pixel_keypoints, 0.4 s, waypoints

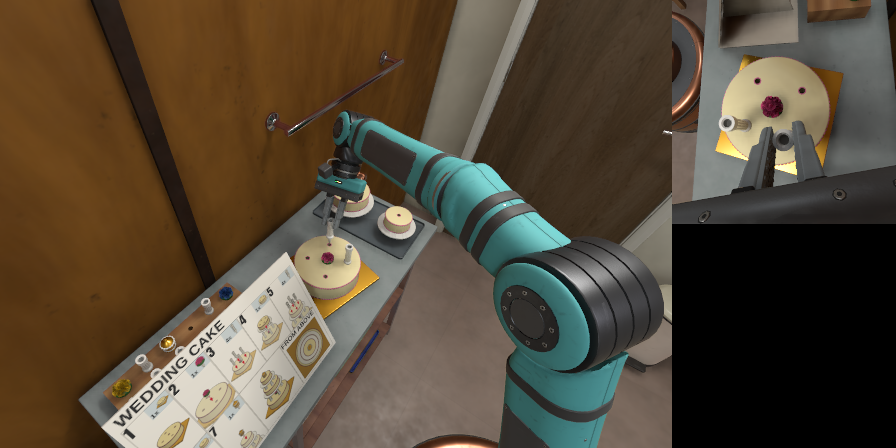R -13 -5 851, -25 92 30, -91 -33 24, 18. Camera 763, 6 -69 -72

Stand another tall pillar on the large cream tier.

R505438522499509522488503520
